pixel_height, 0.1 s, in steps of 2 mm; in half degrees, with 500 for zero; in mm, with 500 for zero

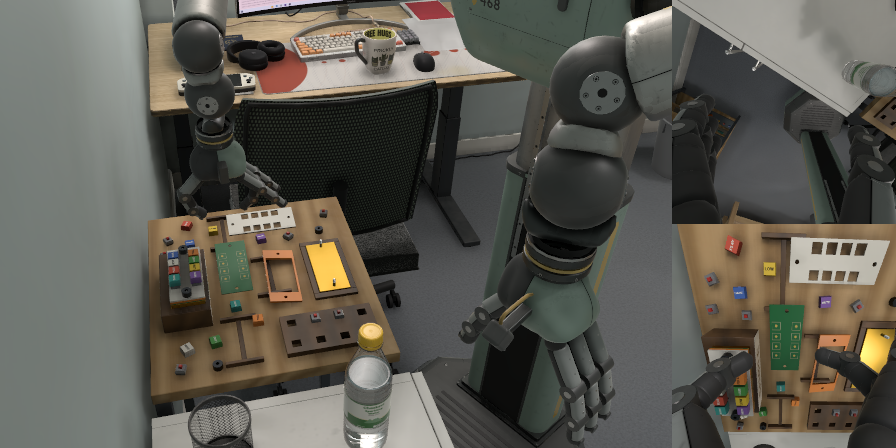R -194 698 964, -1 100 7, 95 -1 33, 58, tips 0 -39 136, 23 101 130, 0 37 137, -23 101 130. L 199 534 459, 0 100 0, -65 0 76, 126, tips 0 76 145, 23 -74 147, 0 -74 147, -23 -74 147. Camera 1629, 0 60 80, 100 -1 0

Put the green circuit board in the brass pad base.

R223212461500500500501t500500500i500501499m500500500r500501499 L526371547500500500500
